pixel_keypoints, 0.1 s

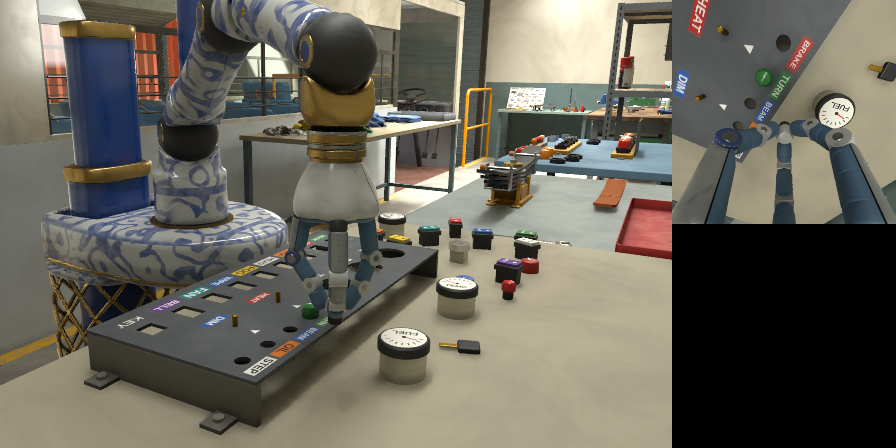R -2 80 627, -2 97 24, 90 12 -43, 16, tips 0 -15 146, 14 8 146, -14 8 146. Base. Camera 322, 1 -97 -24

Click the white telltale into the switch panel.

R446453449438624448455631455t500508497i490494495m510493495 B500500500
